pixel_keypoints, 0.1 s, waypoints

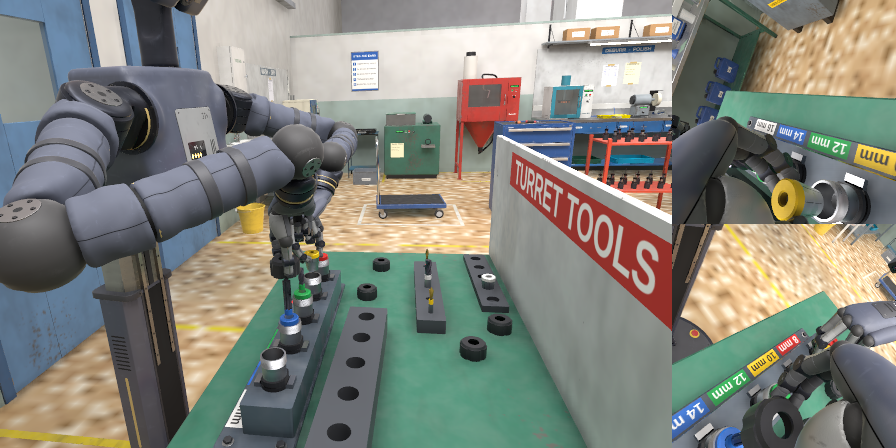R -86 63 736, 4 96 29, -24 -27 93, 43, tips 14 13 124, 23 71 125, 6 70 125, -10 42 56, -22 42 51. L -54 66 941, 22 97 10, 71 -23 66, 24, tips 14 -26 124, 24 -66 125, 6 -64 125, -10 -43 56, -22 -42 51. Base. Camera 494, -4 -96 -29

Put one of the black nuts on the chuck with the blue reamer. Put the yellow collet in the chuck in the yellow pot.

R443450500451561509447546491t502522496i499488497m500491497r500499501l501499501 L462465500479543496470548506t502480494i499511497m500508497r500501500l501500500 B500500500
